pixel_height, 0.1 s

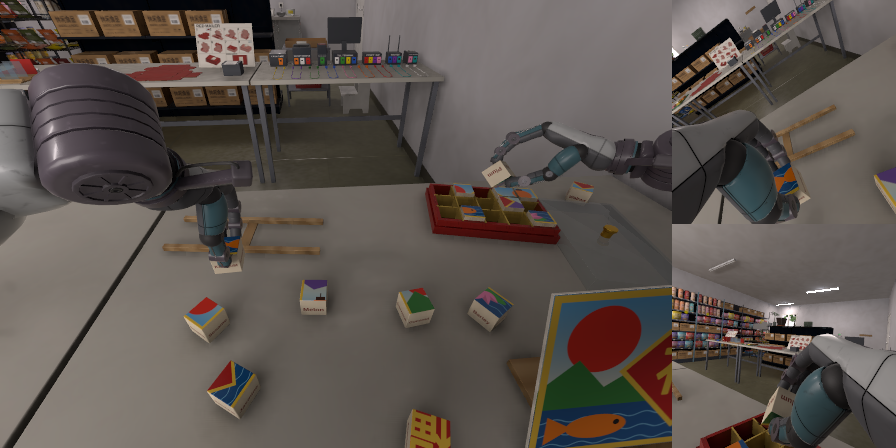R 375 295 551, -71 68 17, -34 -54 77, 38, tips 21 29 153, 30 87 155, 6 87 155. L -177 312 333, 0 100 0, 13 0 -99, 40, tips 21 -28 153, 30 -88 155, 6 -88 154. Base. Camera 431, 0 63 77, 100 0 0

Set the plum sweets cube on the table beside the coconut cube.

R507166140500500500485t501510498i500493499m500496499 L226242120500500500486t501490498i500506499m500503499
